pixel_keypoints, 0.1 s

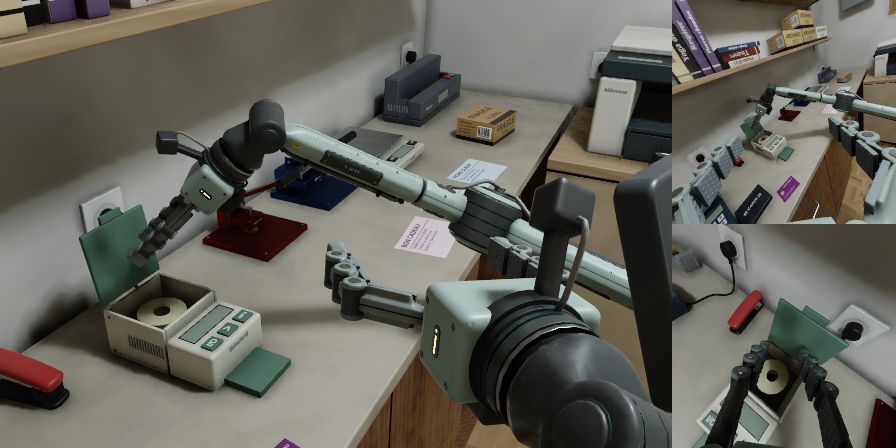R -263 25 910, -72 61 33, 0 -48 88, 45. L 61 22 489, -25 -30 92, 97 -2 26, 116. Camera 609, 0 -89 -46

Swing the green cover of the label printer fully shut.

R367420480301498502311482472 L654647500
